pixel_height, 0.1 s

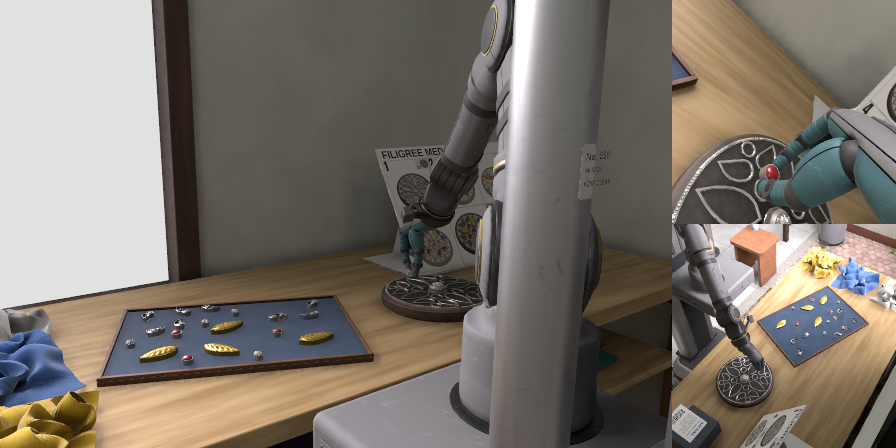R 139 303 1040, -1 100 1, -34 -2 94, 7, tips 13 24 105, 13 51 105, 6 37 60. Base. Camera 373, 0 21 98, 100 0 0

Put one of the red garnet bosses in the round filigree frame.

R434266061500509499496t500503499i500498499m500500500 B500500500
